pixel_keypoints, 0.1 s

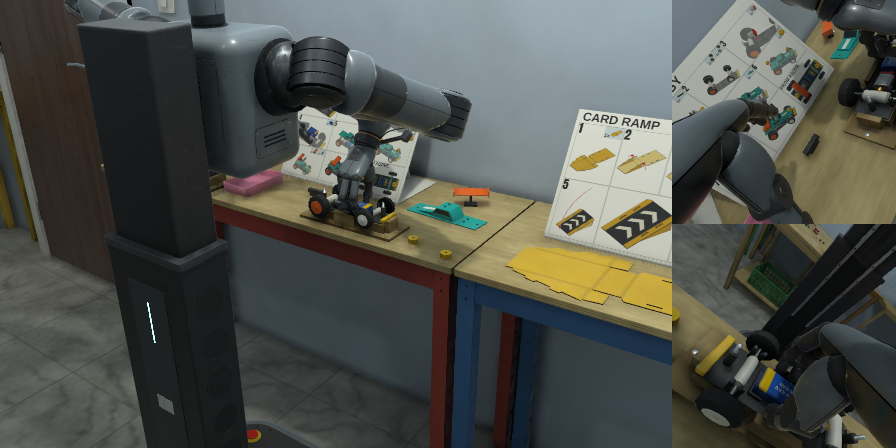R 57 -48 1614, 4 92 40, -59 34 -73, 38, tips 17 21 123, 26 75 124, 6 76 125, -13 40 64. L -148 -199 1734, 4 90 42, -91 20 -35, 96, tips 19 28 115, 31 -128 111, 6 -133 117, -21 -134 106. Base. Camera 673, -4 -91 -41

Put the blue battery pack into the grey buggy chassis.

R521390498533453505512471490t500478500i501515500m500513500r500500502 L439316500t500501500i500501501m500500500r500500500 B500500500
